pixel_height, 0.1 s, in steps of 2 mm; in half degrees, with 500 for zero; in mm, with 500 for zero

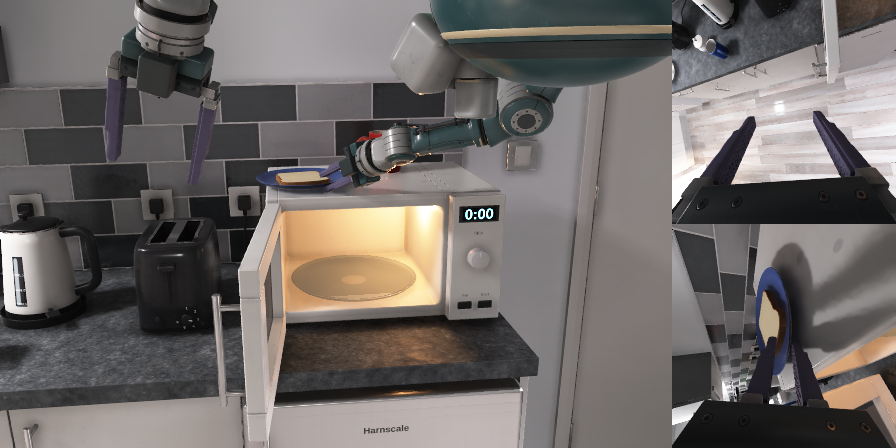R -21 255 1220, -58 42 70, 26 91 -32, 20. L -202 111 654, -29 89 34, 95 31 0, 80. Camera 1479, 0 27 96, 100 1 0

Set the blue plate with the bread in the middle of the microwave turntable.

R325180611500500500501 L154159685
